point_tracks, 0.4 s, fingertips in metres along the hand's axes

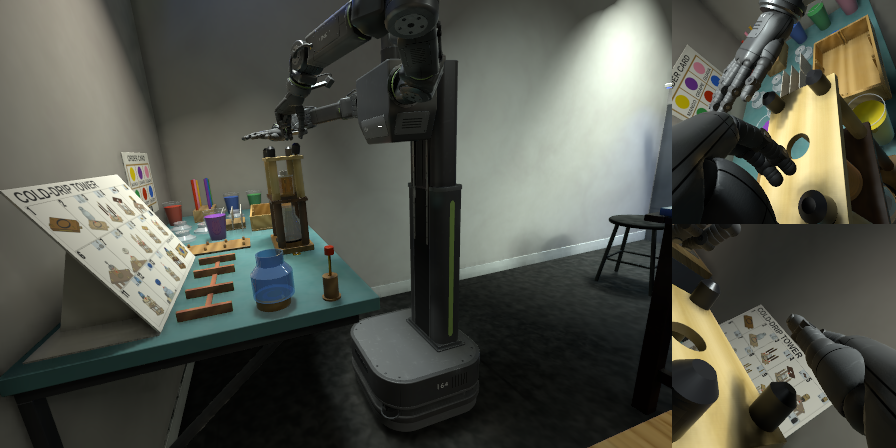R -232 -228 1009, -16 97 -21, -46 -26 -85, 25, tips 47 87 62, 23 121 81, 4 129 86, -15 122 82, -33 103 71. L -118 -252 866, 7 97 24, 72 12 -69, 38, tips 12 -14 104, 20 -65 105, 5 -65 105, -8 -34 56, -18 -32 50. Base. Camera 1032, -7 -97 -24
0: (272.4, 121.9, 1.034)
1: (269.4, 157.3, 1.028)
2: (260.5, 151.2, 0.990)
3 thumb: (0.047, 0.087, 0.062)
4 index: (0.023, 0.121, 0.081)
5 middle: (0.004, 0.129, 0.086)
6 ring: (-0.015, 0.122, 0.082)
7 little: (-0.033, 0.103, 0.071)
10: (289.0, 89.3, 0.836)
11: (300.2, 133.7, 0.845)
12: (287.4, 135.3, 0.886)
13 thumb: (0.012, -0.014, 0.104)
14 index: (0.020, -0.065, 0.105)
15 middle: (0.005, -0.065, 0.105)
16 ring: (-0.008, -0.034, 0.056)
17 little: (-0.018, -0.032, 0.050)
base: (0.000, 0.000, 0.000)

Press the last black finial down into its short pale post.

3 thumb: (0.047, 0.087, 0.063)
4 index: (0.023, 0.122, 0.080)
5 middle: (0.004, 0.129, 0.085)
6 ring: (-0.014, 0.122, 0.082)
10: (293.6, 94.5, 0.834)
11: (300.3, 140.2, 0.853)
12: (288.8, 139.4, 0.887)
13 thumb: (0.013, -0.016, 0.104)
14 index: (0.020, -0.061, 0.105)
15 middle: (0.005, -0.062, 0.105)
17 little: (-0.018, -0.033, 0.050)
